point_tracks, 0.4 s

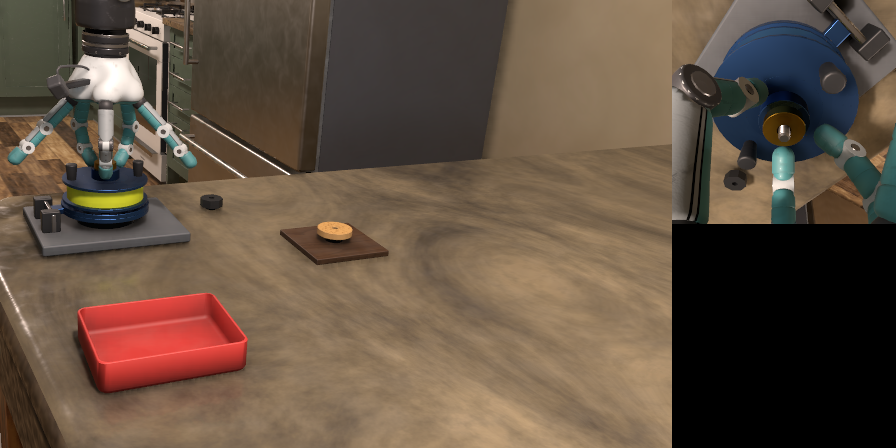R -322 -87 1070, -10 94 34, -28 -35 89, 47, tips 0 -32 147, 113 -36 129, 18 26 146, -19 25 147, -113 -37 129. Base. Camera 421, 10 -93 -34
0: (104.6, 75.0, 1.029)
1: (104.7, 167.8, 1.040)
2: (104.3, 154.4, 1.100)
3: (0.000, -0.032, 0.147)
4: (0.113, -0.036, 0.129)
5: (0.018, 0.026, 0.146)
6: (-0.019, 0.025, 0.147)
7: (-0.113, -0.037, 0.129)
base: (0.000, 0.000, 0.000)

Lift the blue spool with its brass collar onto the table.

0: (104.5, 78.6, 1.031)
1: (104.8, 171.1, 1.043)
2: (104.4, 157.7, 1.101)
3: (0.000, -0.030, 0.147)
5: (0.018, 0.025, 0.146)
6: (-0.018, 0.024, 0.147)
7: (-0.113, -0.036, 0.129)
